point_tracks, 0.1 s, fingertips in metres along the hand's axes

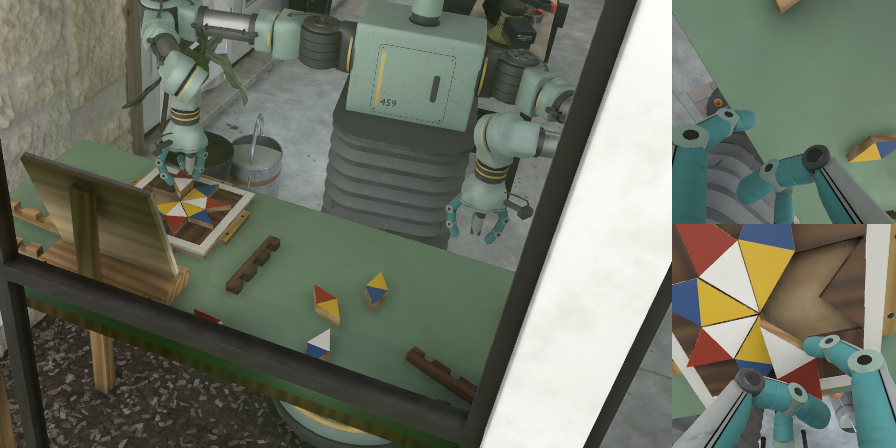R -329 -96 1674, -11 81 58, -45 -56 69, 42, tips 0 28 102, 26 14 147, -26 14 148. L 269 31 1521, -12 81 58, -20 55 -81, 54, tips 0 -29 102, 33 -19 147, -33 -19 146. Base. Camera 989, 12 -80 -58
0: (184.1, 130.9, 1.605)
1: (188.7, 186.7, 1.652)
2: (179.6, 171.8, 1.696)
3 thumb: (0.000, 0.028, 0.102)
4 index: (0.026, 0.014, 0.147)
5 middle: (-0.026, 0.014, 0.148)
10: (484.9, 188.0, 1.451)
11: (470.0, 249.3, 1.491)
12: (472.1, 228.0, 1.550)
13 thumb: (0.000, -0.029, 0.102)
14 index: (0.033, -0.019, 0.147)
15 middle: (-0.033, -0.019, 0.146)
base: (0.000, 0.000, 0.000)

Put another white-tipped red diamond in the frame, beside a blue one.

0: (183.8, 135.1, 1.606)
1: (187.3, 189.0, 1.659)
2: (180.4, 177.6, 1.692)
4 index: (0.011, 0.012, 0.143)
5 middle: (-0.012, 0.013, 0.143)
10: (485.0, 188.0, 1.451)
11: (470.0, 249.3, 1.491)
12: (472.1, 228.0, 1.551)
13 thumb: (0.000, -0.028, 0.102)
14 index: (0.033, -0.019, 0.146)
